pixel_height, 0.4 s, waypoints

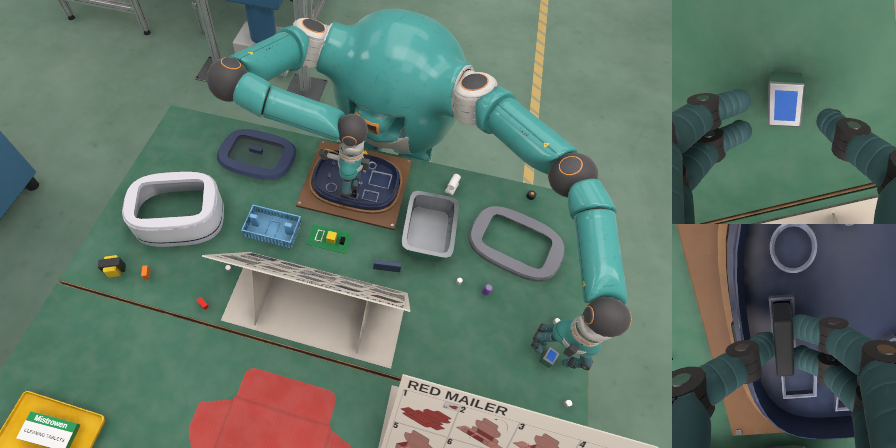R 42 1044 748, 1 100 4, 27 -4 96, 6, tips 0 -12 145, 12 11 146, -12 11 146. L 492 1050 298, -1 100 0, 78 1 -63, 43, tips 0 31 146, 12 -29 146, -12 -29 147. Base. Camera 1100, 0 86 52, 100 0 0

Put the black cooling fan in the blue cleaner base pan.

R349187050500500500494t500518491i500487494m500487495 L554352050500500500499t500500500i500499500m500500500 B500500500
